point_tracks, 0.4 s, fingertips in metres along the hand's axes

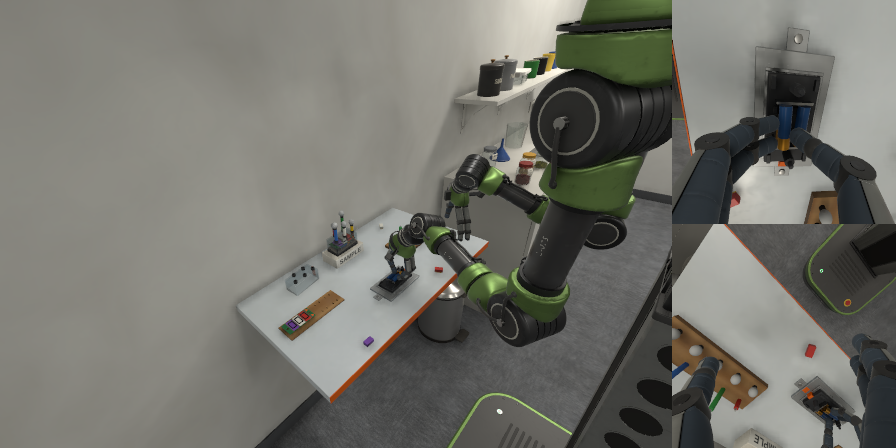R 410 3 1109, 9 86 51, 8 51 -86, 126, tips 0 -75 146, 12 74 147, -12 74 147. L 207 160 1074, 1 81 58, -70 -41 58, 10, tips 0 14 146, 12 -13 146, -12 -13 147. Base. Camera 1611, -9 -85 -51
0: (457.9, 192.2, 1.048)
1: (446.3, 213.6, 1.172)
2: (463.1, 235.2, 1.046)
3 thumb: (0.000, -0.075, 0.146)
4 index: (0.012, 0.074, 0.147)
5 middle: (-0.012, 0.074, 0.147)
10: (401.3, 243.0, 1.004)
11: (393.6, 268.7, 1.083)
12: (401.0, 273.3, 1.065)
13 thumb: (0.000, 0.014, 0.146)
14 index: (0.012, -0.013, 0.146)
15 middle: (-0.012, -0.013, 0.147)
base: (0.000, 0.000, 0.000)

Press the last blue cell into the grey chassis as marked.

3 thumb: (0.000, -0.074, 0.146)
4 index: (0.012, 0.073, 0.147)
5 middle: (-0.012, 0.073, 0.147)
10: (401.6, 244.6, 1.009)
11: (393.8, 270.2, 1.087)
12: (401.3, 274.8, 1.070)
13 thumb: (0.000, 0.014, 0.145)
